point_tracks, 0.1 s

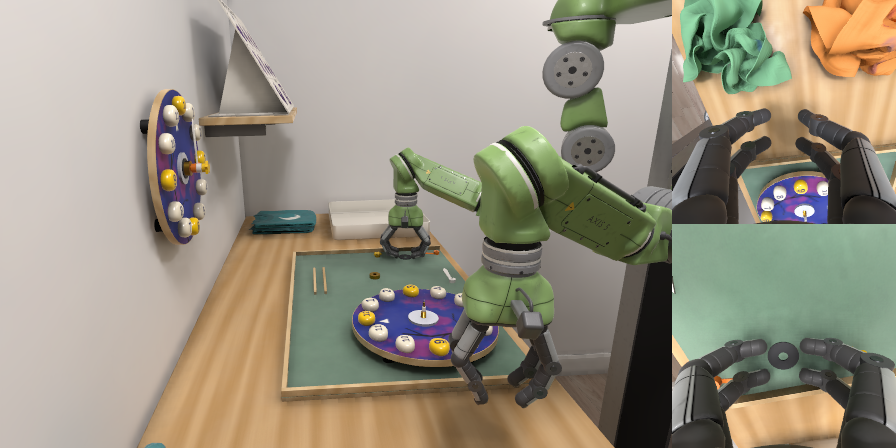R 190 90 1251, 3 96 29, -99 -2 15, 32, tips 18 -24 131, 18 24 131, -18 24 131, -18 -23 131. L 192 189 535, 2 96 29, -99 -1 12, 29, tips 19 23 147, 18 -23 146, -18 -23 146, -18 22 146. Base. Camera 463, -2 -96 -29
0: (404.7, 213.6, 1.216)
1: (413.4, 255.7, 1.247)
2: (394.5, 255.2, 1.255)
3: (0.018, -0.024, 0.131)
4: (0.018, 0.024, 0.131)
5: (-0.018, 0.024, 0.131)
6: (-0.018, -0.023, 0.131)
10: (506.5, 290.2, 0.500)
11: (476.0, 381.9, 0.538)
12: (519.3, 384.2, 0.532)
13: (0.019, 0.023, 0.147)
14: (0.018, -0.023, 0.146)
15: (-0.018, -0.023, 0.146)
16: (-0.018, 0.022, 0.146)
base: (0.000, 0.000, 0.000)

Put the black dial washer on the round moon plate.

0: (404.9, 215.9, 1.217)
1: (413.4, 257.9, 1.248)
2: (394.7, 257.3, 1.256)
4: (0.018, 0.023, 0.131)
6: (-0.018, -0.024, 0.131)
10: (506.5, 290.3, 0.500)
11: (476.2, 381.9, 0.538)
12: (519.4, 384.2, 0.532)
13: (0.019, 0.022, 0.146)
14: (0.018, -0.023, 0.147)
15: (-0.018, -0.023, 0.147)
